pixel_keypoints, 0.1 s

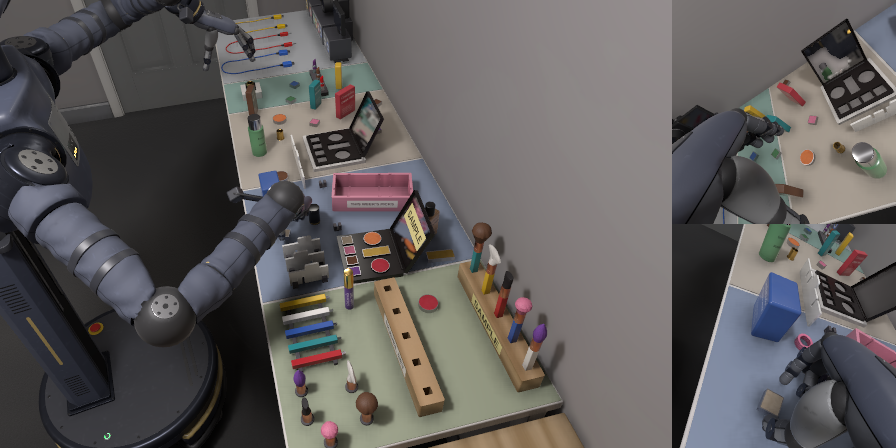R -118 6 1255, -10 67 74, 12 -73 67, 22, tips 15 21 124, 15 72 125, 6 43 74, -10 40 66, -21 39 60. L -269 -409 1381, 4 71 70, -93 29 -24, 96, tips 15 12 123, 21 -106 124, 4 -106 125, -13 -107 122, -28 -104 102. Base. Camera 1735, -4 -71 -70

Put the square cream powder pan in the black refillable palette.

R449448501446512503449495499t500501500i500500500m500500500r500500500l500500500 L384187500
